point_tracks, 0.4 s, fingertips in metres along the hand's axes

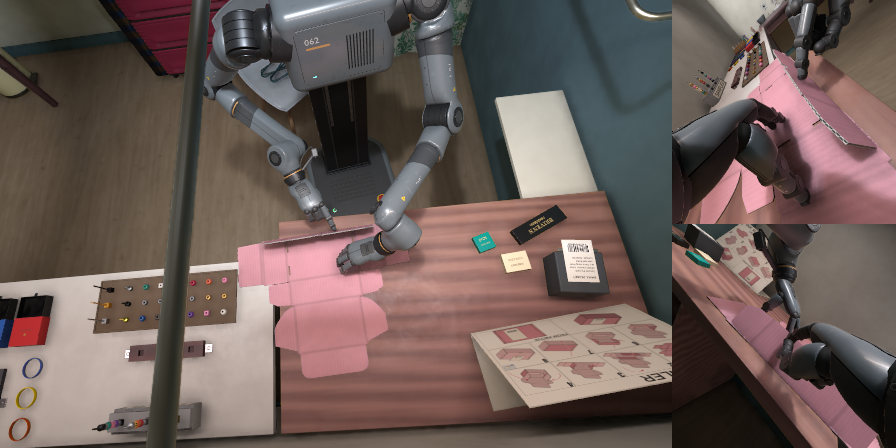R -43 -21 1105, 28 62 73, 40 62 -68, 0, tips 35 77 95, 29 109 121, 6 40 65, -13 38 60. L 73 98 1072, 6 37 93, 98 -20 2, 96, tips 17 15 121, 29 -106 123, 6 -107 124, -18 -107 121. Base. Camera 1858, -10 -34 -94
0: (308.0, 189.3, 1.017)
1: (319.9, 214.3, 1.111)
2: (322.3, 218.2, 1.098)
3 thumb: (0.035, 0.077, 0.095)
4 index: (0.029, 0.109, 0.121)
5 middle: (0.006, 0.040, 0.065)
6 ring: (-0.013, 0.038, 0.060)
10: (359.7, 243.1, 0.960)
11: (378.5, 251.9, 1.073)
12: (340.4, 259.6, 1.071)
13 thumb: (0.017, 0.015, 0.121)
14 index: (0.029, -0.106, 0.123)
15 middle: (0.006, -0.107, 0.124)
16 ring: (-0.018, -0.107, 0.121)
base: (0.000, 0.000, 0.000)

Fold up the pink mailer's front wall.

0: (314.1, 210.6, 1.004)
1: (321.1, 226.5, 1.115)
2: (323.8, 231.5, 1.105)
3 thumb: (0.035, 0.077, 0.094)
4 index: (0.030, 0.116, 0.118)
5 middle: (0.006, 0.040, 0.064)
10: (360.9, 245.1, 0.979)
11: (378.6, 252.5, 1.091)
12: (343.7, 259.8, 1.092)
13 thumb: (0.021, 0.001, 0.125)
15 middle: (0.006, -0.091, 0.127)
